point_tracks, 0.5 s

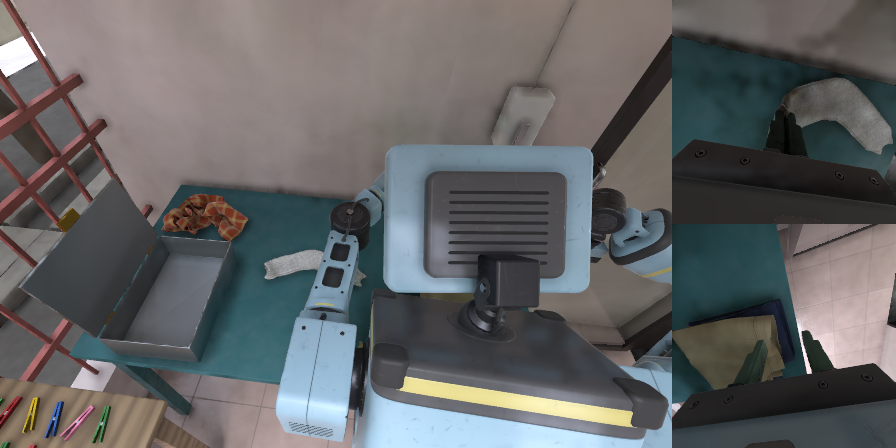R 526 114 811, -2 67 74, 99 11 -7, 49. L 285 -49 1111, 11 49 86, 98 8 -16, 3. Base. Camera 1569, 2 -68 -74
0: (577.5, 238.4, 0.722)
1: (535.3, 268.0, 0.813)
2: (564.6, 271.3, 0.808)
10: (424.6, 187.3, 1.008)
11: (423.6, 208.5, 1.109)
12: (416.5, 208.1, 1.113)
base: (0.000, 0.000, 0.000)

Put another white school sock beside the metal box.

0: (577.4, 238.4, 0.722)
1: (535.2, 267.9, 0.813)
2: (564.5, 271.3, 0.809)
10: (426.6, 168.1, 0.943)
11: (426.2, 192.6, 1.044)
12: (419.4, 192.3, 1.048)
